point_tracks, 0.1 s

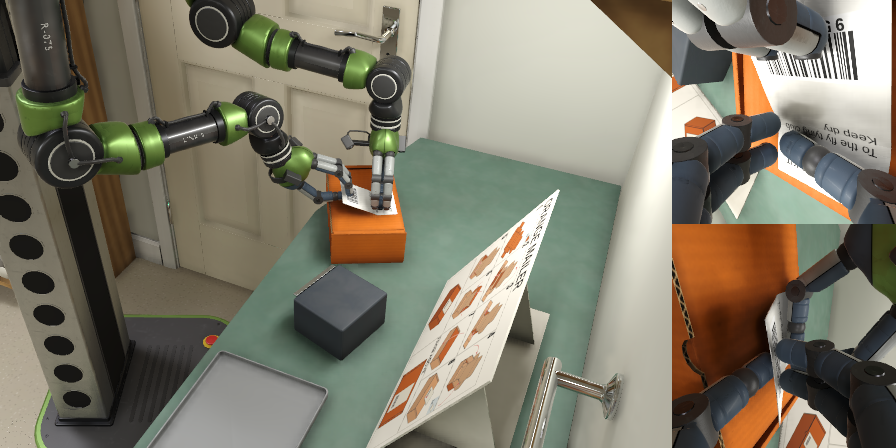R 19 -67 1364, 87 35 35, 49 -70 -52, 0, tips 0 -13 147, 12 4 145, -12 4 145. L 87 -43 1366, -7 99 -9, 4 10 99, 0, tips 0 6 143, 12 -11 147, -12 -11 147. Base. Camera 908, 2 -78 -62
0: (289.6, 165.0, 1.322)
1: (342.0, 192.0, 1.369)
2: (347.2, 184.6, 1.359)
3: (0.000, -0.013, 0.147)
4: (0.012, 0.004, 0.145)
5: (-0.012, 0.004, 0.145)
10: (383.4, 140.5, 1.377)
11: (379.6, 201.6, 1.376)
12: (379.8, 200.3, 1.356)
13: (0.000, 0.006, 0.143)
14: (0.012, -0.011, 0.147)
15: (-0.012, -0.011, 0.147)
base: (0.000, 0.000, 0.000)

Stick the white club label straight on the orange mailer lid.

0: (288.6, 164.4, 1.320)
1: (340.0, 193.0, 1.370)
2: (347.3, 182.5, 1.355)
3: (0.000, -0.018, 0.146)
4: (0.012, 0.011, 0.145)
5: (-0.012, 0.011, 0.146)
10: (382.8, 144.5, 1.382)
11: (378.5, 206.3, 1.396)
12: (379.2, 203.3, 1.346)
13: (0.000, 0.036, 0.150)
